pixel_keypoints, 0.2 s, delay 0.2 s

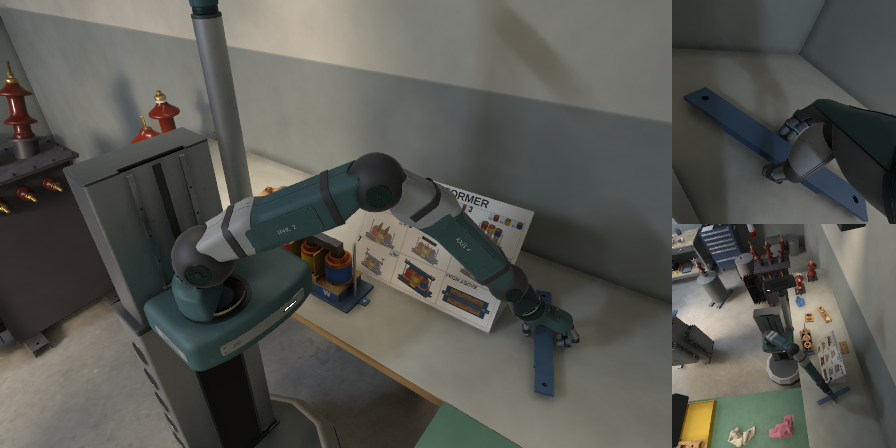R 475 255 994, 12 65 75, 95 14 -27, 53, tips 15 13 124, 21 81 125, 4 80 125. Base. Camera 814, -4 -82 -57

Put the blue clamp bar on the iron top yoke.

R720627503691662501720670504t500505500i500495500m500496500 B500500500
